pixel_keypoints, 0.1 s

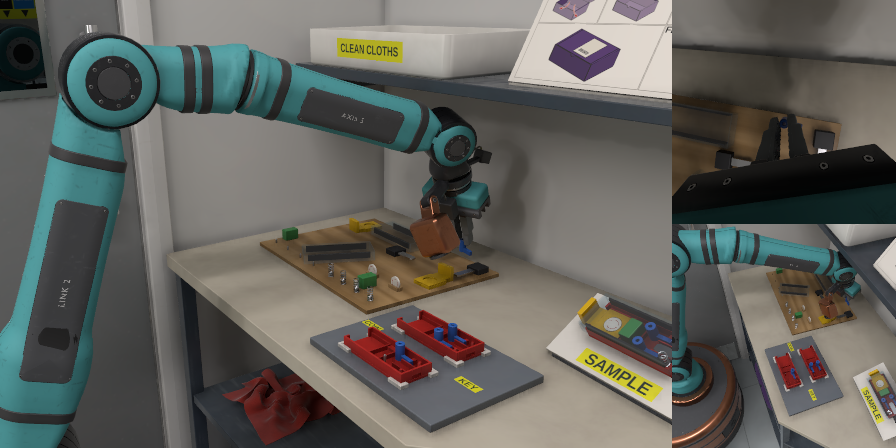R 239 24 1297, 24 76 60, 80 19 -57, 12. Camera 482, -2 -95 -31

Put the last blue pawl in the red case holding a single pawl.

R612436474616506480628510483
